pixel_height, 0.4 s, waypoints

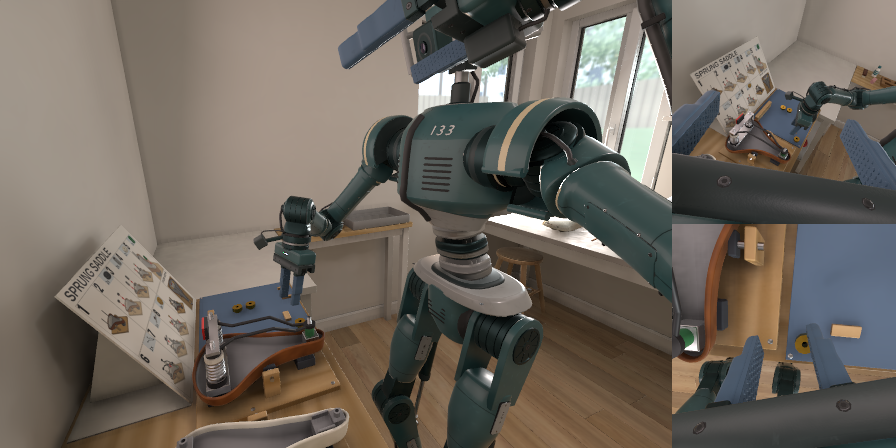R -120 373 680, -15 98 -13, -64 0 77, 40. L 59 -68 357, -67 32 67, 71 3 70, 110. Base. Camera 480, -1 28 96, 100 2 0

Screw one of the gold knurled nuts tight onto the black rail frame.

R298306059515495482501 L391061549 B500500500
